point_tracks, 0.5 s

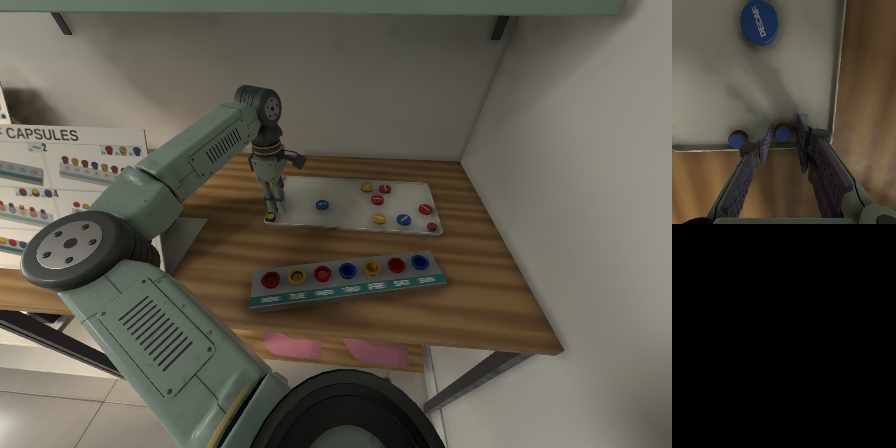R -155 -61 654, 0 71 70, -12 70 -71, 30. Base. Head 6 45. Camera 1247, 0 -71 -70
0: (269.5, 160.9, 0.570)
1: (280.6, 194.8, 0.672)
2: (275.2, 206.4, 0.636)
base: (0.000, 0.000, 0.000)
head: (0.105, 0.777)

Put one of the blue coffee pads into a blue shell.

0: (269.9, 162.6, 0.573)
1: (280.9, 196.1, 0.675)
2: (275.5, 207.7, 0.639)
